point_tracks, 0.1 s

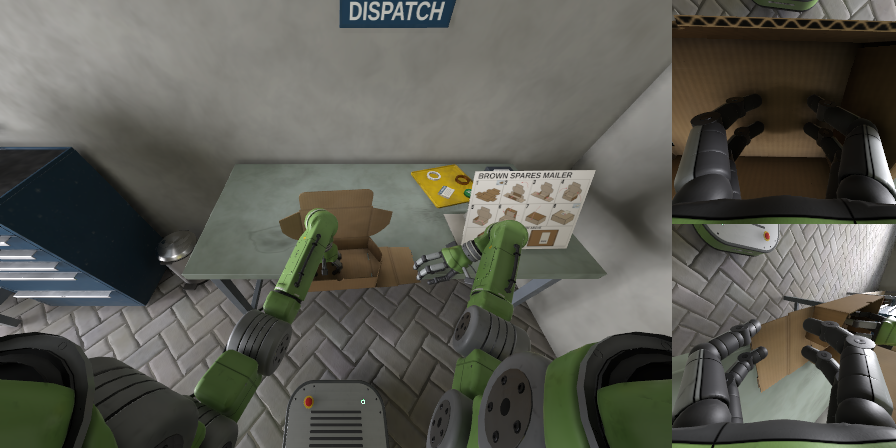R 288 165 734, -64 53 55, -76 -37 -53, 46, tips 18 -33 146, 18 29 146, -18 29 146, -18 -29 146. L -41 160 809, 0 64 77, -100 5 -4, 49, tips 19 33 147, 18 -32 146, -18 -32 147, -18 33 147. Base. Head 0 50. Camera 739, 0 -65 -76
0: (457.4, 256.9, 0.668)
1: (428.2, 275.7, 0.752)
2: (417.1, 270.6, 0.717)
3: (0.018, -0.033, 0.146)
4: (0.018, 0.029, 0.146)
5: (-0.018, 0.029, 0.146)
6: (-0.018, -0.029, 0.146)
10: (322.3, 249.2, 0.717)
11: (314.2, 267.9, 0.808)
12: (333.3, 266.7, 0.811)
13: (0.019, 0.033, 0.147)
14: (0.018, -0.032, 0.146)
15: (-0.018, -0.032, 0.147)
16: (-0.018, 0.033, 0.147)
base: (0.000, 0.000, 0.000)
head: (0.000, 0.872)

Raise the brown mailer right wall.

0: (450.9, 264.2, 0.707)
1: (424.6, 281.6, 0.793)
2: (412.2, 276.4, 0.753)
3: (0.018, -0.035, 0.146)
4: (0.018, 0.036, 0.146)
5: (-0.018, 0.035, 0.146)
6: (-0.018, -0.035, 0.147)
10: (322.3, 252.7, 0.729)
11: (313.9, 271.2, 0.819)
12: (333.3, 270.0, 0.823)
13: (0.019, 0.031, 0.146)
14: (0.018, -0.036, 0.148)
15: (-0.018, -0.037, 0.148)
16: (-0.018, 0.032, 0.148)
